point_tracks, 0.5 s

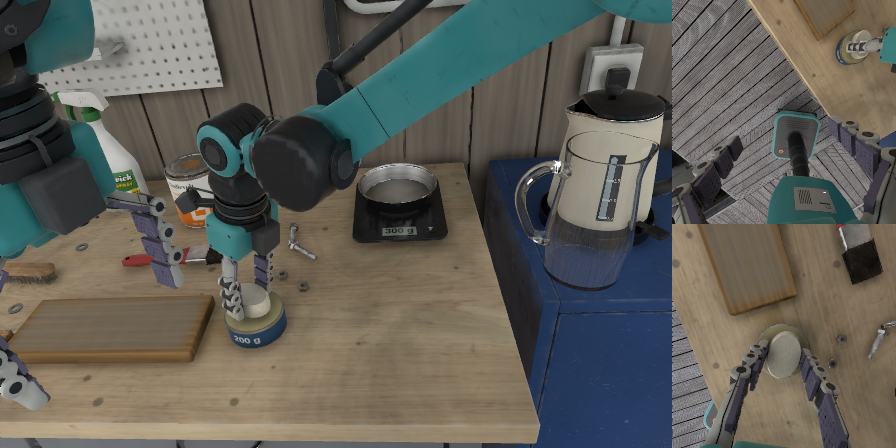R -124 101 693, -6 75 66, 55 -52 65, 45. L -173 85 372, 11 82 56, 49 -54 68, 116. Camera 527, -11 -82 -56
0: (243.3, 231.6, 0.614)
1: (232.6, 307.7, 0.671)
2: (263.2, 279.7, 0.714)
10: (38.7, 202.3, 0.304)
11: (173.8, 278.9, 0.418)
12: (28.5, 403.4, 0.325)

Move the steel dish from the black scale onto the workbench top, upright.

0: (245.0, 237.3, 0.619)
1: (224.7, 321.3, 0.664)
2: (272.7, 276.7, 0.731)
10: (38.5, 202.4, 0.304)
11: (173.6, 279.1, 0.418)
12: (28.1, 403.7, 0.325)
